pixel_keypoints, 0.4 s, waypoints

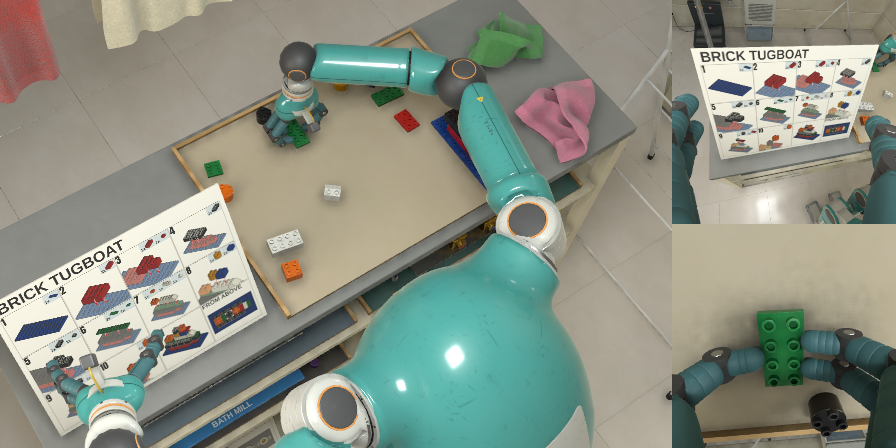R -82 -183 2043, -6 49 87, -86 41 -29, 25, tips 0 -23 129, 12 20 130, -12 19 131. L -322 186 1412, -25 -41 88, 94 -33 11, 126, tips 0 75 145, 12 -74 147, -12 -74 147. Base. Camera 1720, 5 -48 -87

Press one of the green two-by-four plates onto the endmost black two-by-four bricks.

R483290481486340481473349483t500506498i500495499m500494498 L276768500 B500500500
